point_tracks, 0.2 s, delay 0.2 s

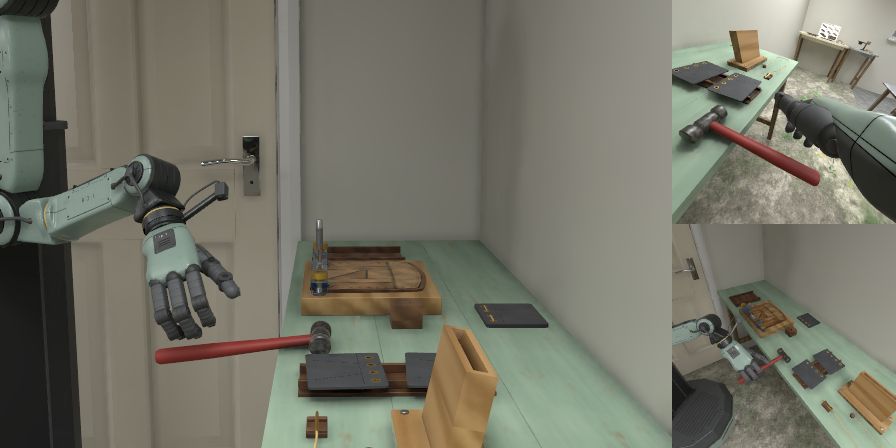R -185 151 1255, 37 92 14, 3 14 -99, 0, tips 79 115 96, 30 97 125, 6 101 133, -18 95 127. Base. Camera 1210, 0 -99 -16
0: (177.9, 251.0, 1.238)
1: (210.8, 323.2, 1.265)
2: (209.2, 326.8, 1.245)
3: (0.079, 0.115, 0.096)
4: (0.030, 0.097, 0.125)
5: (0.006, 0.101, 0.133)
6: (-0.018, 0.095, 0.127)
base: (0.000, 0.000, 0.000)

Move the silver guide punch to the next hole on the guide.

0: (178.0, 251.1, 1.238)
1: (213.6, 317.3, 1.300)
2: (206.3, 333.4, 1.210)
3: (0.057, 0.014, 0.149)
4: (0.031, 0.124, 0.149)
5: (0.008, 0.118, 0.148)
6: (-0.015, 0.054, 0.103)
